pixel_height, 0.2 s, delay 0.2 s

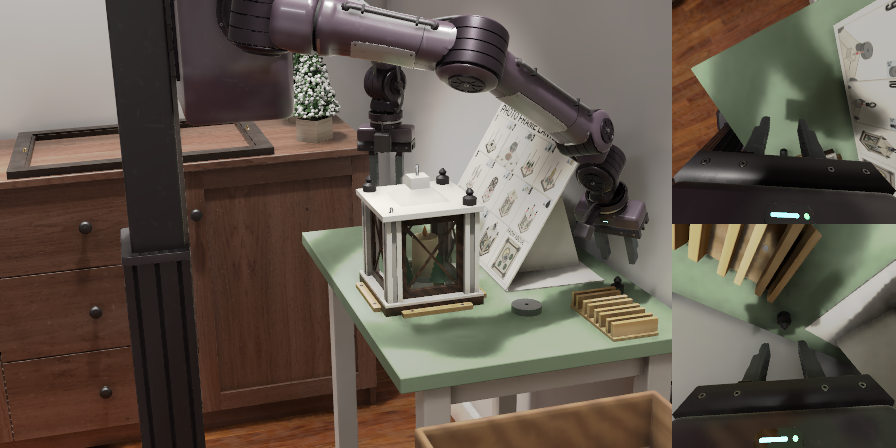R 478 607 1631, 30 87 39, -81 1 59, 38. L 84 549 1935, 0 100 0, 97 0 -26, 38. Base. Camera 682, -1 31 95, 100 4 0

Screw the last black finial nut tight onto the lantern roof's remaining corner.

R618260059500500499500 L386183132 B500500500
